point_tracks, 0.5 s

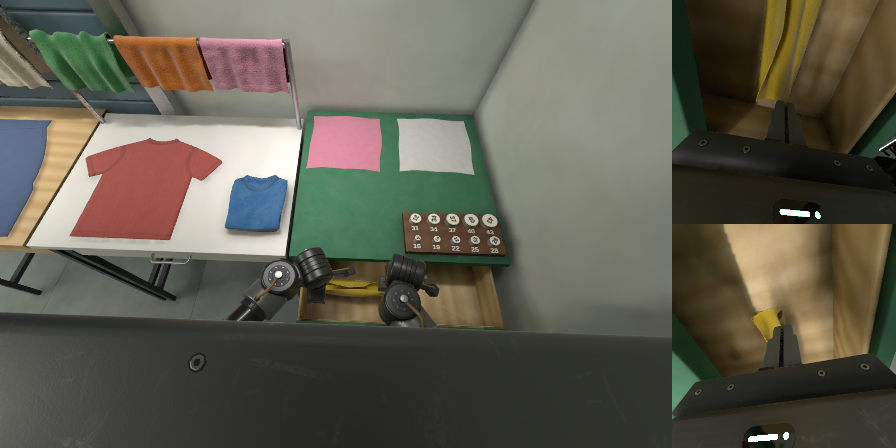R 155 198 825, 0 43 90, -5 90 -43, 2. L -49 188 831, 0 43 90, -5 90 -43, 2. Base. Camera 1563, 0 -48 -88
0: (396.8, 281.4, 0.717)
1: (388.8, 287.8, 0.830)
2: (389.0, 295.6, 0.820)
10: (315.5, 277.2, 0.722)
11: (317.9, 291.6, 0.826)
12: (318.4, 284.1, 0.835)
base: (0.000, 0.000, 0.000)

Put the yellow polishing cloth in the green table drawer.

0: (395.6, 295.6, 0.726)
1: (387.8, 301.9, 0.837)
2: (388.1, 308.9, 0.828)
10: (314.9, 291.6, 0.731)
11: (317.3, 305.2, 0.833)
12: (317.8, 298.3, 0.842)
